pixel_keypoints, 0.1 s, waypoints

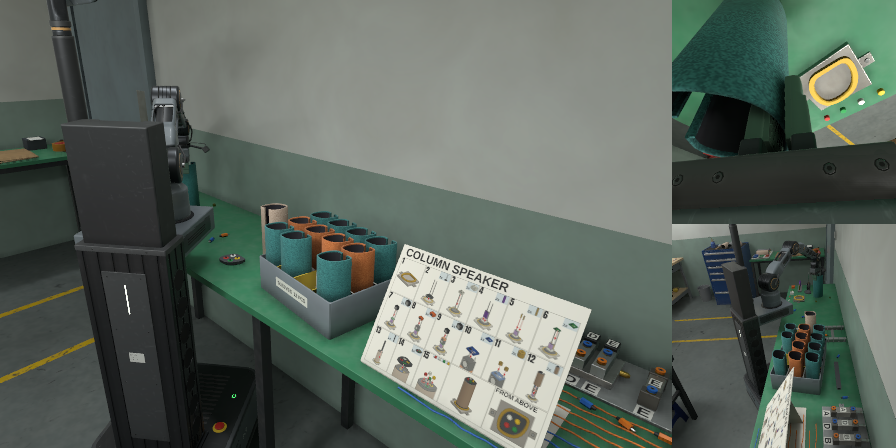R -659 -232 1995, -1 93 36, 28 35 -90, 7. Base. Camera 707, 2 -93 -36

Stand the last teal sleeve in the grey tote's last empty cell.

R346363490349404487349405493 B501500501
